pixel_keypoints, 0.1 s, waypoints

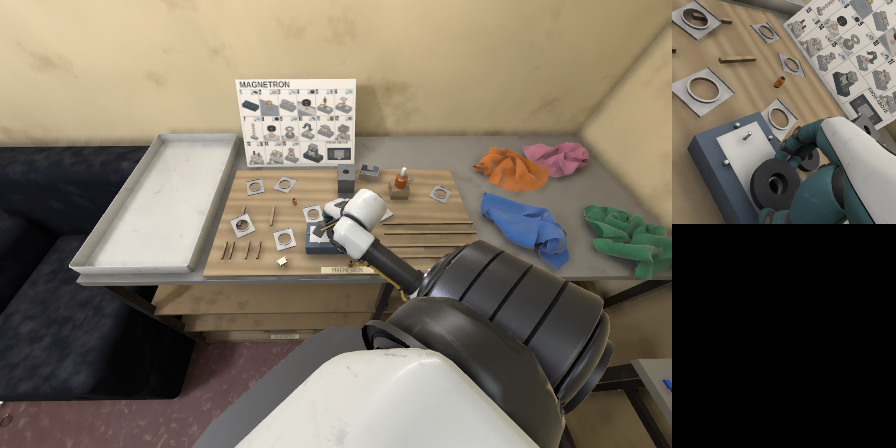R 0 17 743, 1 58 81, -49 -71 51, 47, tips 15 14 124, 24 77 126, 6 76 125, -10 42 56, -22 42 51. Base. Head -41 53. Camera 677, 0 -60 -80

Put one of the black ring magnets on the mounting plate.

R498462489504514494494494485t501519497i499491499m500492499r500500501l500500500 B500500500 E504499
